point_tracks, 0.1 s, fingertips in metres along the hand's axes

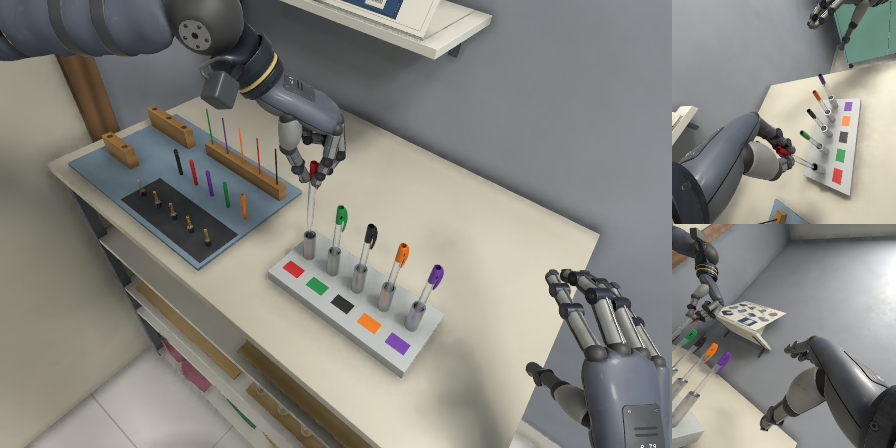R 228 112 432, -10 -37 92, 4 -93 -37, 96, tips 15 -12 123, 21 106 124, 4 106 125, -13 107 122, -28 104 102. L -32 -68 543, -4 68 73, -99 4 -10, 1, tips 15 -37 124, 24 -52 126, 7 -55 126, -9 -40 61, -21 -40 56. Base. Camera 553, 8 -68 -72
0: (634.8, 418.2, 0.321)
1: (534.6, 369.9, 0.453)
2: (560.1, 279.6, 0.411)
3 thumb: (0.015, -0.012, 0.123)
4 index: (0.021, 0.106, 0.124)
5 middle: (0.004, 0.106, 0.125)
6 ring: (-0.013, 0.107, 0.122)
7 little: (-0.028, 0.104, 0.102)
10: (310.8, 90.7, 0.456)
11: (303.4, 173.0, 0.542)
12: (318.9, 172.5, 0.544)
13 thumb: (0.015, -0.037, 0.124)
14 index: (0.024, -0.052, 0.126)
15 middle: (0.007, -0.055, 0.126)
16 ring: (-0.009, -0.040, 0.061)
17 little: (-0.021, -0.040, 0.056)
base: (0.000, 0.000, 0.000)

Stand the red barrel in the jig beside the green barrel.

0: (634.9, 418.2, 0.321)
1: (534.7, 369.9, 0.453)
2: (560.2, 279.6, 0.411)
10: (309.4, 98.4, 0.466)
11: (303.3, 178.6, 0.551)
12: (317.9, 178.0, 0.553)
13 thumb: (0.015, -0.042, 0.123)
14 index: (0.024, -0.050, 0.125)
15 middle: (0.006, -0.052, 0.125)
16 ring: (-0.010, -0.040, 0.062)
17 little: (-0.021, -0.039, 0.056)
